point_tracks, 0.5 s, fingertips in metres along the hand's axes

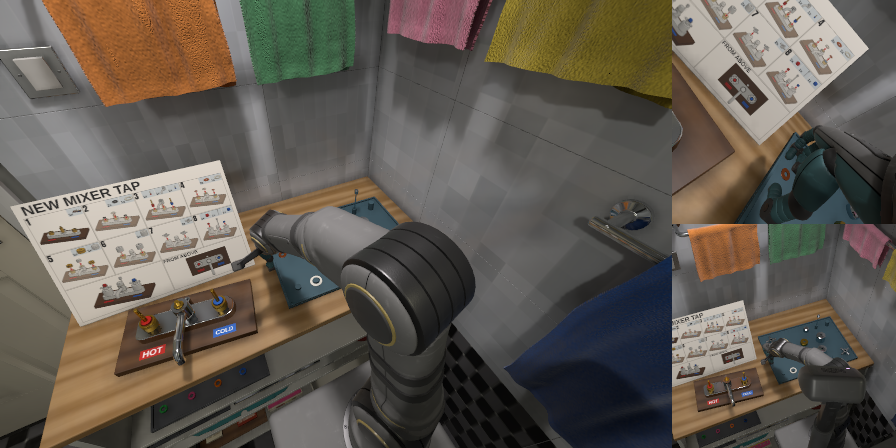R -176 92 678, 0 73 68, -47 -60 65, 22, tips 13 15 90, 14 63 91, 5 37 62. Base. Camera 624, 0 -72 -69
0: (256.0, 224.6, 0.596)
1: (268.0, 264.9, 0.665)
2: (263.1, 253.5, 0.692)
3 thumb: (0.013, 0.015, 0.090)
4 index: (0.014, 0.063, 0.091)
5 middle: (0.005, 0.037, 0.062)
base: (0.000, 0.000, 0.000)

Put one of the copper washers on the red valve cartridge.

0: (273.7, 217.0, 0.691)
1: (282.9, 251.9, 0.762)
2: (277.9, 243.4, 0.786)
3 thumb: (0.013, 0.016, 0.090)
4 index: (0.014, 0.061, 0.091)
5 middle: (0.005, 0.036, 0.062)
